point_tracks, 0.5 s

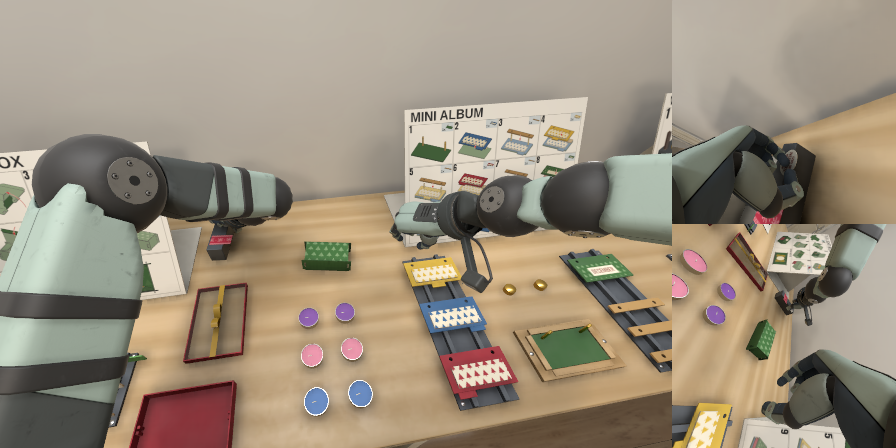R 133 31 511, 13 42 90, -89 -35 29, 15, tips 12 21 105, 13 59 106, 5 37 62, -8 34 55. L -254 2 676, -20 56 80, 79 58 -20, 2, tips 15 -26 90, 16 -45 90, 5 -37 60, -8 -34 54. Base. Head 0 46. Camera 525, 0 -69 -72
0: (417.8, 208.9, 0.403)
1: (418.7, 243.6, 0.506)
2: (400.0, 236.6, 0.516)
3: (0.012, 0.021, 0.105)
4: (0.013, 0.059, 0.106)
5: (0.005, 0.037, 0.062)
6: (-0.008, 0.034, 0.055)
10: (222.1, 191.2, 0.580)
11: (231.2, 226.7, 0.674)
12: (224.6, 221.3, 0.679)
13: (0.015, -0.026, 0.090)
14: (0.016, -0.045, 0.090)
15: (0.005, -0.037, 0.060)
16: (-0.008, -0.034, 0.054)
base: (0.000, 0.000, 0.000)
head: (0.000, 0.801)

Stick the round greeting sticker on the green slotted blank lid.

0: (417.5, 208.7, 0.404)
1: (418.6, 243.5, 0.506)
2: (399.8, 236.5, 0.516)
3: (0.013, 0.021, 0.104)
4: (0.012, 0.058, 0.105)
10: (220.7, 189.4, 0.577)
11: (229.7, 225.1, 0.671)
12: (223.7, 220.2, 0.675)
13: (0.015, -0.028, 0.090)
14: (0.016, -0.043, 0.090)
15: (0.005, -0.037, 0.057)
16: (-0.008, -0.035, 0.051)
